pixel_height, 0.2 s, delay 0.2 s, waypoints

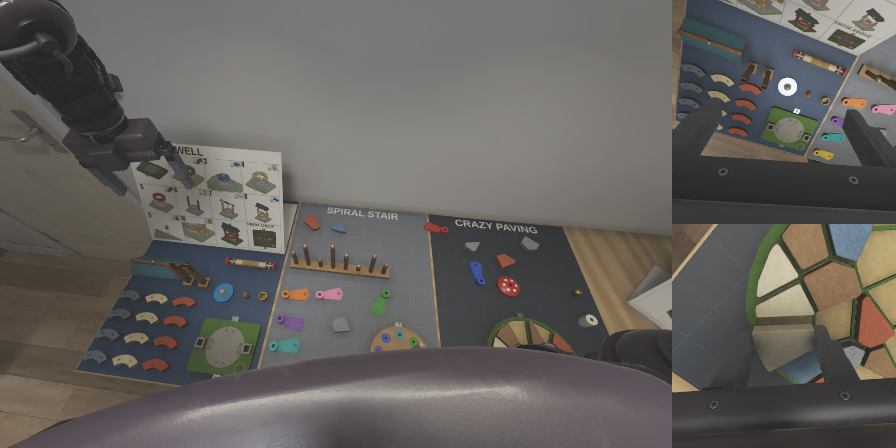R 530 660 23, 0 100 0, -72 0 69, 52. L -338 360 330, 0 100 0, 99 0 14, 110. Base. Head -8 56. Camera 705, 0 83 56, 100 0 0

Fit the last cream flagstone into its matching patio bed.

R581384046500499500490 L152184346500500500500 B500500500 E500500
